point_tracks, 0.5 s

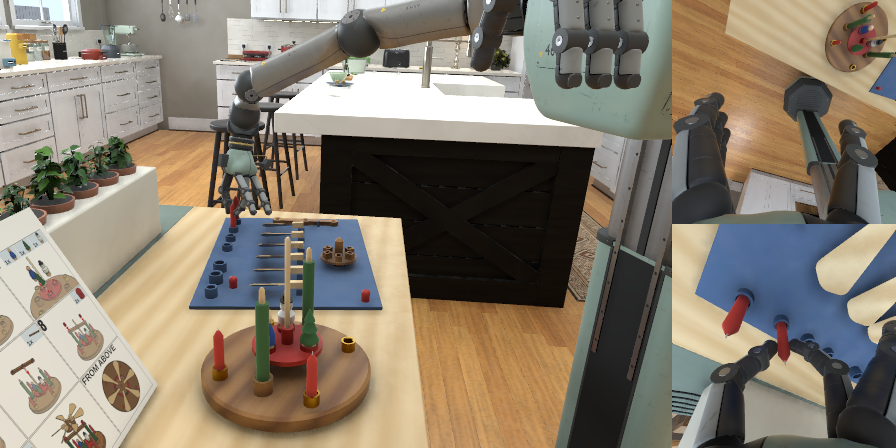R -255 -39 1339, -14 98 13, 74 19 -64, 11, tips 0 -16 145, 23 103 129, 0 13 147, -23 102 129. L 153 -129 419, -3 94 34, -27 -33 90, 126, tips 0 76 145, 23 -74 147, 0 -74 147, -23 -74 147. Base. Camera 493, 3 -94 -34
0: (238.1, 159.2, 1.323)
1: (228.6, 206.2, 1.349)
2: (236.4, 208.4, 1.329)
3: (0.000, -0.016, 0.145)
4: (0.023, 0.103, 0.129)
5: (0.000, 0.013, 0.147)
6: (-0.023, 0.102, 0.129)
10: (558.0, -121.8, 0.379)
11: (483.0, 52.3, 0.485)
12: (598.3, 62.6, 0.353)
13: (0.000, 0.076, 0.145)
14: (0.023, -0.074, 0.147)
15: (0.000, -0.074, 0.147)
16: (-0.023, -0.074, 0.147)
base: (0.000, 0.000, 0.000)

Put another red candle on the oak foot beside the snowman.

0: (238.1, 159.2, 1.323)
1: (230.0, 206.6, 1.346)
2: (235.0, 208.0, 1.333)
3: (0.000, 0.008, 0.131)
4: (0.023, 0.093, 0.137)
5: (0.000, -0.023, 0.124)
6: (-0.023, 0.093, 0.137)
10: (558.1, -121.8, 0.379)
11: (482.8, 52.2, 0.485)
12: (598.0, 62.7, 0.353)
